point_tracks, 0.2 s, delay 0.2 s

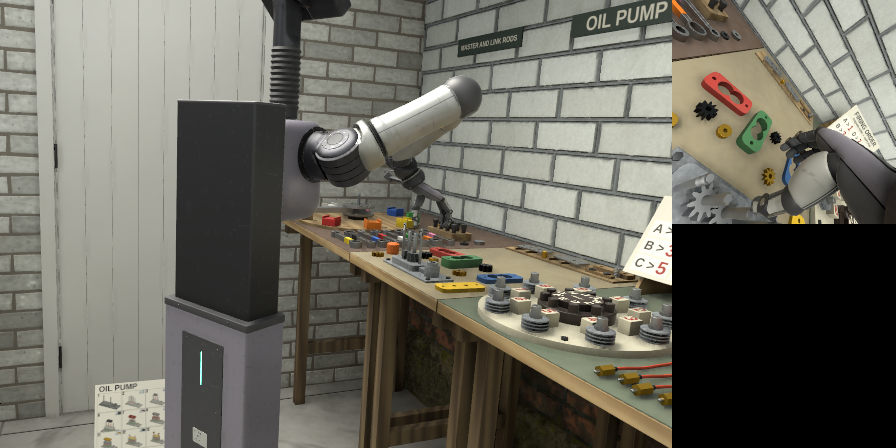R 250 -1 1534, 0 100 9, 98 -1 21, 63, tips 13 1 104, 18 77 105, 3 77 105, -11 78 102. Base. Camera 1203, 6 -99 -16
0: (429.9, 177.4, 1.524)
1: (414.1, 223.0, 1.526)
2: (443.8, 222.5, 1.543)
3: (0.013, 0.001, 0.104)
4: (0.018, 0.077, 0.105)
5: (0.003, 0.077, 0.105)
6: (-0.011, 0.078, 0.102)
base: (0.000, 0.000, 0.000)

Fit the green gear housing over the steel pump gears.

0: (440.5, 183.2, 1.539)
1: (423.2, 227.4, 1.559)
2: (454.8, 228.4, 1.547)
4: (0.018, 0.078, 0.105)
6: (-0.011, 0.077, 0.102)
